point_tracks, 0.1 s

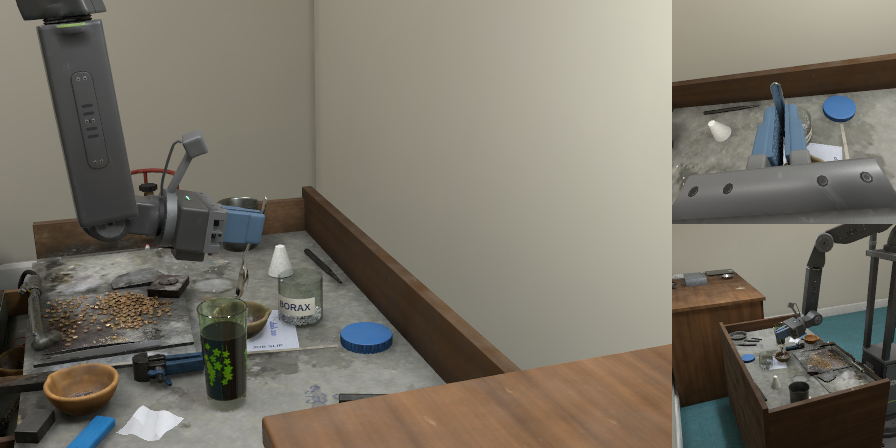R -108 3 969, 90 10 43, 39 28 -88, 7. Camera 892, 0 -95 -31
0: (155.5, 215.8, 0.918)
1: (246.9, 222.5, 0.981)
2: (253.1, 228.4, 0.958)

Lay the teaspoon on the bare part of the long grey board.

0: (135.7, 208.3, 0.925)
1: (227.8, 218.6, 0.986)
2: (232.1, 222.9, 0.968)
